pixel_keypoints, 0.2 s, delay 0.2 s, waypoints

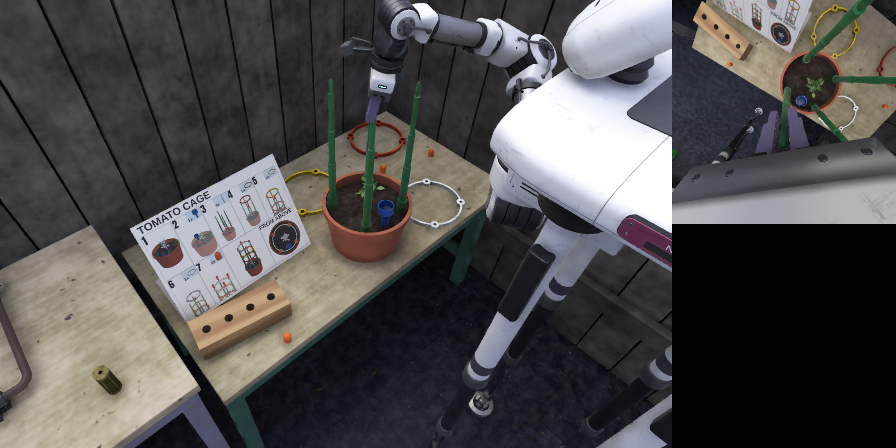R 80 -251 1026, -18 64 75, 9 -75 66, 13. Base. Camera 1153, 0 -67 -74

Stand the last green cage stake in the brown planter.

R546287528533357530533349522 B500500500
